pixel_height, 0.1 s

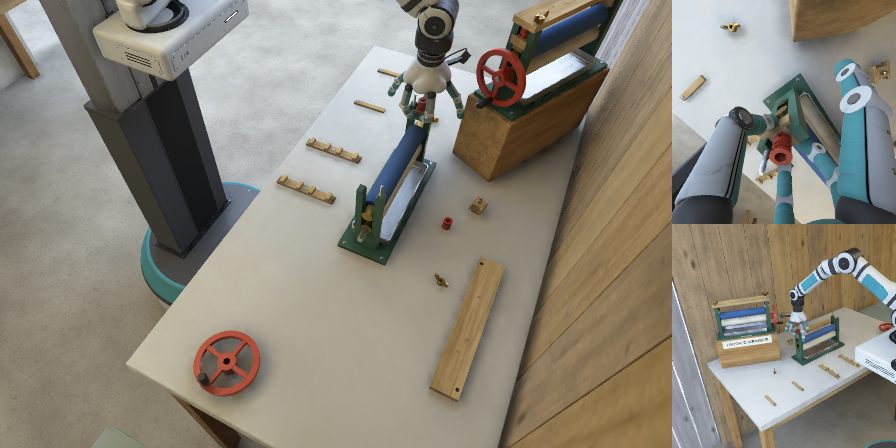R 206 737 885, 2 100 7, -45 7 -89, 28, tips 0 -23 146, 89 -29 145, 12 18 145, -12 18 146, -89 -29 145. Base. Camera 928, 0 80 59, 100 0 0

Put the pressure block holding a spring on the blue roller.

R420115174499500500485t500525484i500500500m499481491r503476488l500500500 B500500500
